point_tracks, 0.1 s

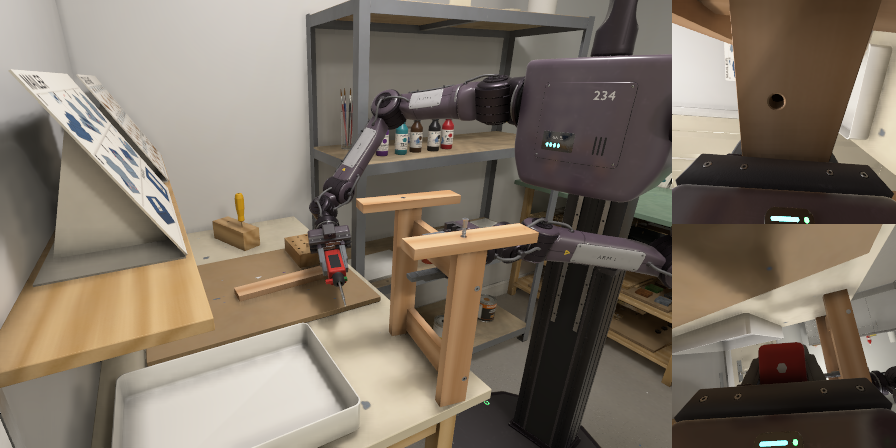R -2 112 963, 16 74 -66, 99 -14 9, 42. L 147 66 704, -94 14 -30, 2 93 36, 59. Base. Camera 574, -1 -93 -36
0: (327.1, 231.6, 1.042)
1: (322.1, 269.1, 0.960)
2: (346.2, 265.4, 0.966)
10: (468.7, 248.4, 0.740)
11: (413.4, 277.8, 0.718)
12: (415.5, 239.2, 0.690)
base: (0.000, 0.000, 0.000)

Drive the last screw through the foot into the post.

0: (324.0, 213.7, 1.009)
1: (321.3, 253.2, 0.936)
2: (341.8, 248.3, 0.935)
10: (467.2, 251.8, 0.747)
11: (412.8, 278.9, 0.721)
12: (414.3, 245.1, 0.698)
